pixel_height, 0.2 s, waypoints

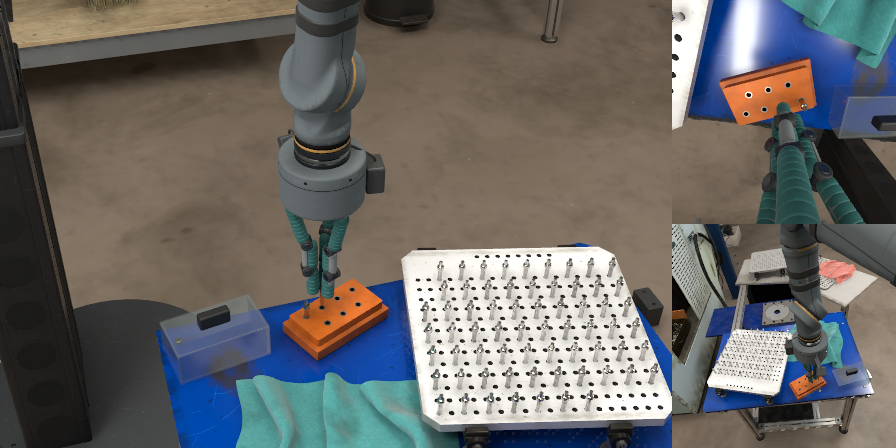R -11 828 922, 0 100 0, -34 0 -94, 7. Base. Camera 900, 0 62 78, 100 -1 0

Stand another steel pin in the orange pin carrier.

R321284070500500500493 B500500500
